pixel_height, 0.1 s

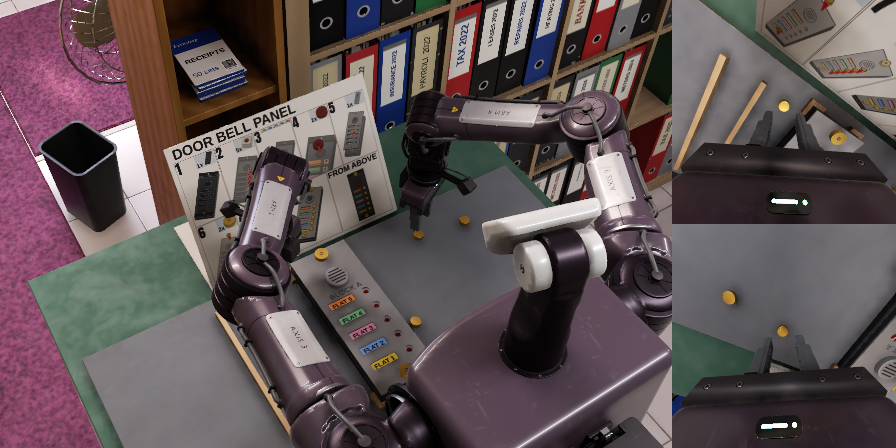R 164 1361 1154, 0 100 0, -49 0 -87, 33. L -110 1361 1015, 0 100 0, 50 0 87, 32. Base. Camera 1441, 0 77 64, 100 0 0

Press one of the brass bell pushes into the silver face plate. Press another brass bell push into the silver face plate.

R419219071 L276276071500500500500 B500500500
